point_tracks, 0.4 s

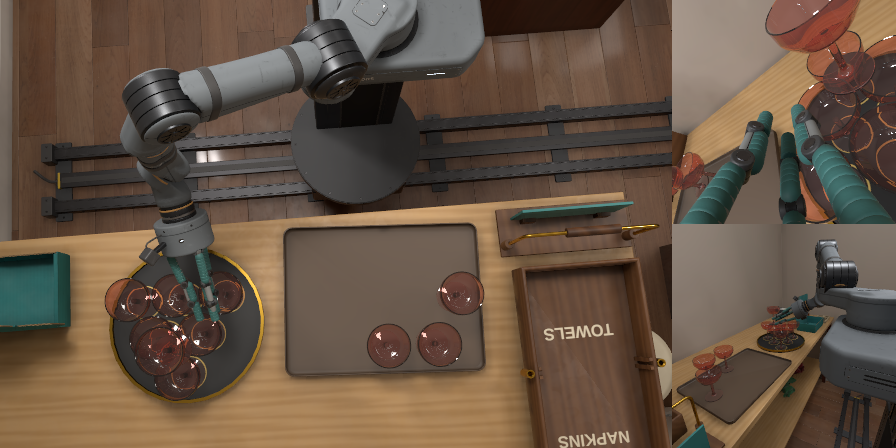R -247 171 1208, 21 92 32, -97 24 -5, 26. Base. Camera 2253, 1 -17 -99
0: (190.8, 254.7, 1.170)
1: (219.7, 307.7, 1.209)
2: (196.8, 313.4, 1.207)
base: (0.000, 0.000, 0.000)

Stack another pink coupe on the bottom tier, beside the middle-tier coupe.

0: (233.4, 257.2, 1.174)
1: (271.3, 300.2, 1.226)
2: (250.6, 311.1, 1.222)
